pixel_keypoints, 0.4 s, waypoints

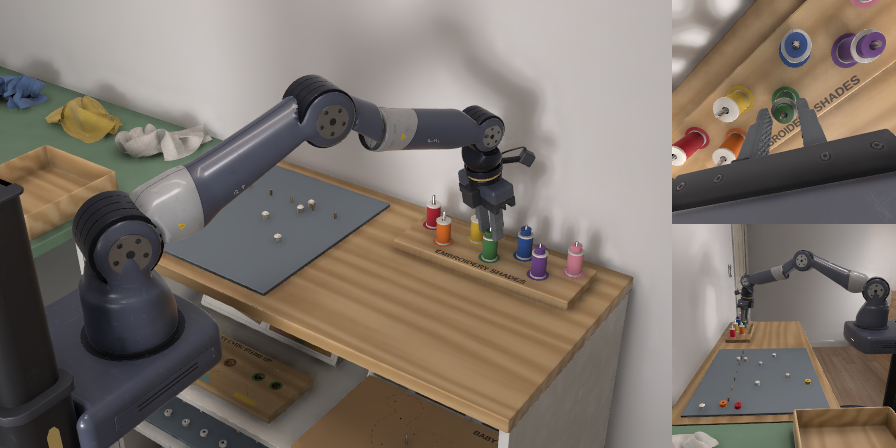R 295 10 1793, 18 80 57, 49 43 -76, 31. Base. Camera 1009, -3 -86 -51

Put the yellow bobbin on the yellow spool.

R640411494638482495654498495 B500500500
